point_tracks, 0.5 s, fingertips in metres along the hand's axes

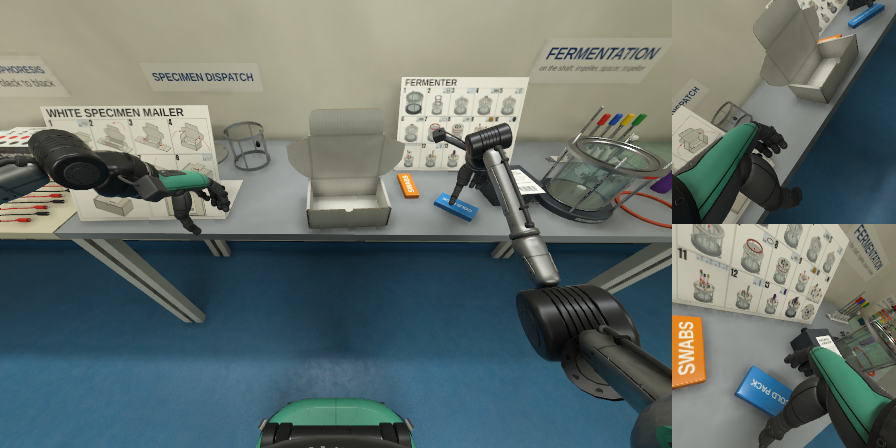R 360 -93 646, 0 69 73, 68 -53 50, 96, tips 15 -12 123, 21 105 124, 4 106 125, -13 107 122, -28 104 102. L -270 -14 480, 1 67 74, -42 67 -61, 60, tips 15 -9 124, 21 -84 125, 4 -85 126, -12 -85 122, -27 -84 111. Base. Head 0 40. Camera 1297, 0 -68 -73
0: (479.5, 152.7, 0.558)
1: (451.3, 200.4, 0.616)
2: (467.5, 182.0, 0.675)
3 thumb: (0.015, -0.012, 0.123)
4 index: (0.021, 0.105, 0.124)
5 middle: (0.004, 0.106, 0.125)
6 ring: (-0.013, 0.107, 0.122)
7 little: (-0.028, 0.104, 0.102)
10: (180.2, 168.6, 0.391)
11: (194.2, 229.1, 0.456)
12: (222.7, 204.6, 0.504)
13 thumb: (0.015, -0.009, 0.124)
14 index: (0.021, -0.084, 0.125)
15 middle: (0.004, -0.085, 0.126)
16 ring: (-0.012, -0.085, 0.122)
17 little: (-0.027, -0.084, 0.111)
base: (0.000, 0.000, 0.000)
head: (0.000, 0.698)

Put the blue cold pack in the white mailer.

0: (474.2, 165.9, 0.591)
1: (449.3, 207.5, 0.656)
2: (462.5, 193.9, 0.700)
3 thumb: (0.015, 0.003, 0.124)
4 index: (0.021, 0.088, 0.125)
5 middle: (0.004, 0.085, 0.125)
6 ring: (-0.013, 0.086, 0.122)
7 little: (-0.028, 0.093, 0.108)
10: (180.3, 168.6, 0.391)
11: (194.3, 229.2, 0.456)
12: (222.8, 204.6, 0.504)
17 little: (-0.027, -0.088, 0.109)
